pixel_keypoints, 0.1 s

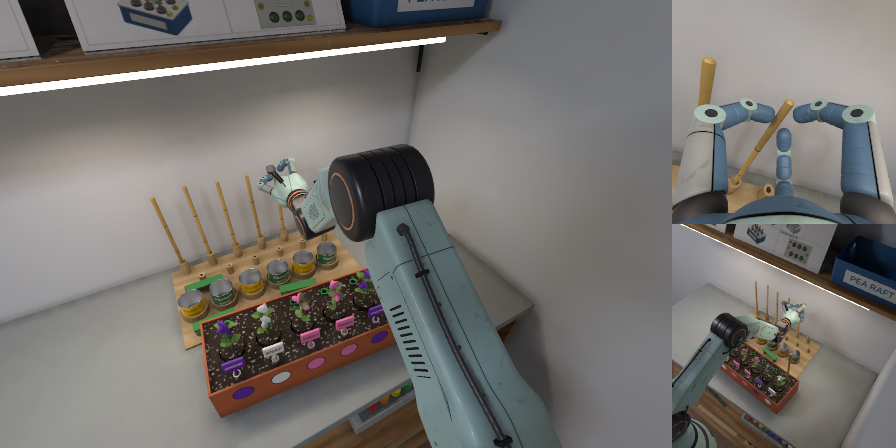R -166 -139 899, -47 -52 71, 88 -30 37, 24, tips 0 -20 133, 17 10 133, -17 10 133. Base. Camera 1574, 0 -77 -63

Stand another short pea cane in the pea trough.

R456453501434426503445422499t500500500i500500500m500500500
